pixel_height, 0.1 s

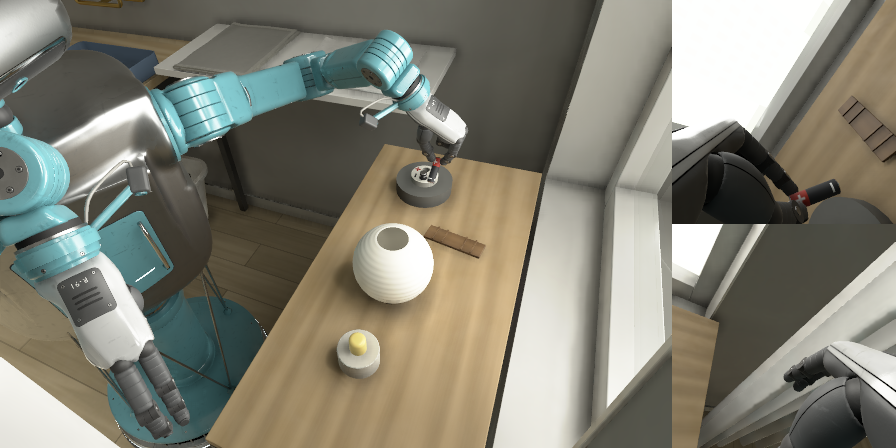R -218 405 207, 0 100 0, 54 0 -84, 96, tips 15 -12 123, 21 106 124, 4 106 125. L 149 518 664, 6 96 27, -92 -6 40, 2, tips 15 -33 124, 16 -55 126, 6 -45 63. Base. Camera 640, -6 71 70, 100 9 0

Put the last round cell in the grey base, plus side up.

R155368235 L436150126518497492498t502486496i502513495m500500500 B500500500
